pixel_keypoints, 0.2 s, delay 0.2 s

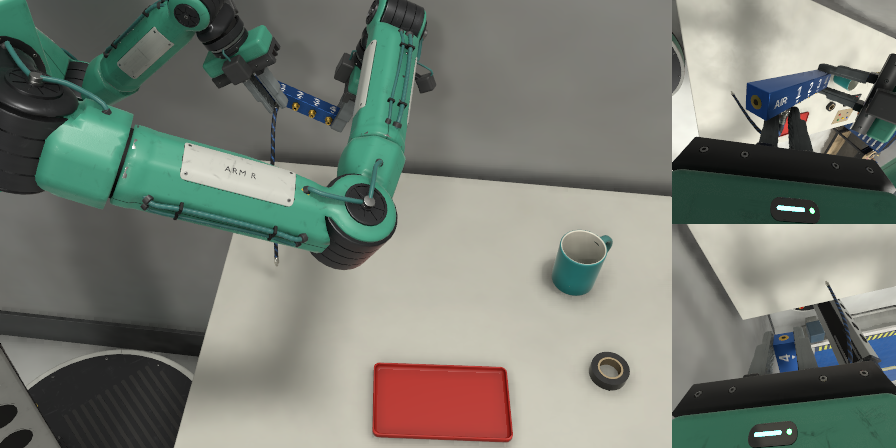R 7 -179 1385, -41 61 68, -12 71 -70, 25. L -99 -199 1339, 51 65 57, 85 -29 -44, 12. Camera 1214, -1 -64 -77

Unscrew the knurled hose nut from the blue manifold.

R535262500503334493502346506 L384246512444314502435323500
